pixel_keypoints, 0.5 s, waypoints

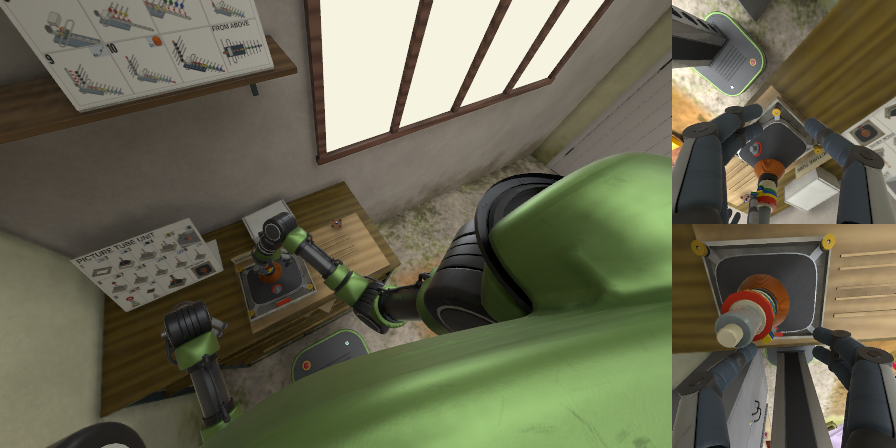R -220 155 812, 0 52 85, 88 -40 24, 61, tips 0 -39 146, 12 39 147, -12 39 147. L -381 306 688, 0 52 85, -92 -34 21, 46, tips 0 31 145, 12 -31 147, -12 -31 146. Base. Camera 1820, 0 -52 -85

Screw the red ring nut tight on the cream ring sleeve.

R417537514421570506433547519t500501500i500497499m500497500 L354637500367639501386655498t500500500i500500500m500499500 B500500500
